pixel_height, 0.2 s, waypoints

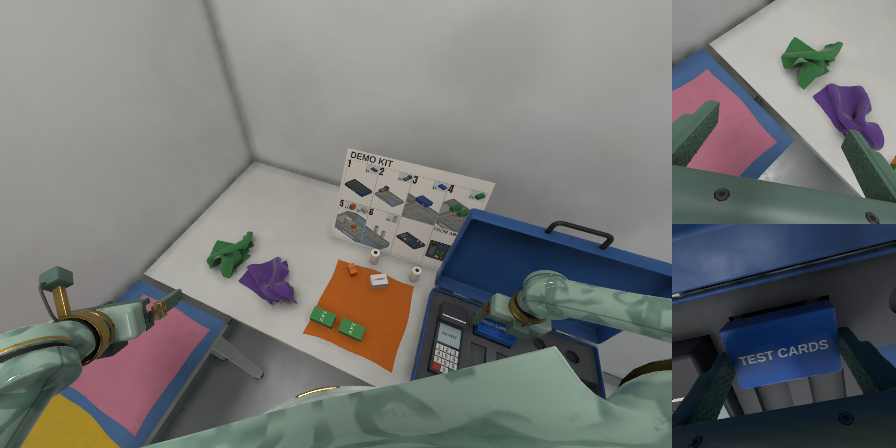R 408 686 210, 1 100 1, 92 0 -39, 90. L -358 471 190, -13 74 65, 98 1 19, 110. Base. Head -12 52. Camera 749, 0 78 62, 100 0 0

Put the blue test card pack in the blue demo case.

R497327061500500500496 L141301278501500501500 B500500499 E502500
